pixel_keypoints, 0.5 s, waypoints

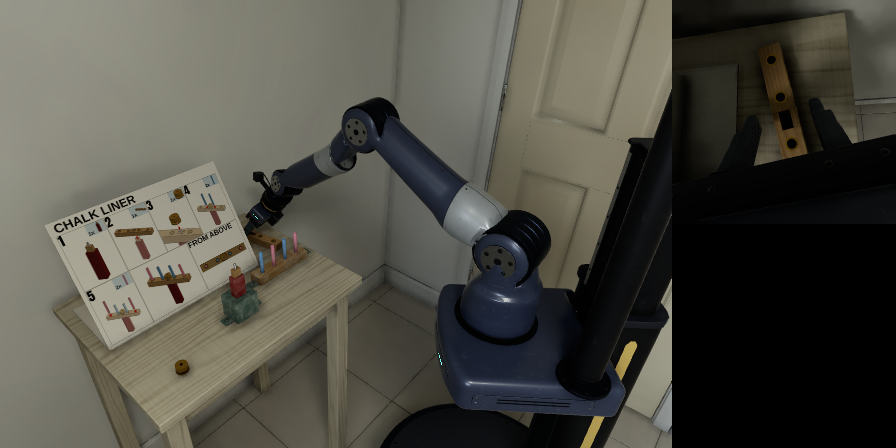R -239 8 1412, -51 51 69, 50 -47 73, 54. Base. Camera 813, 0 -84 -54

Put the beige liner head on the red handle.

R433481512409523511424505511 B500500500
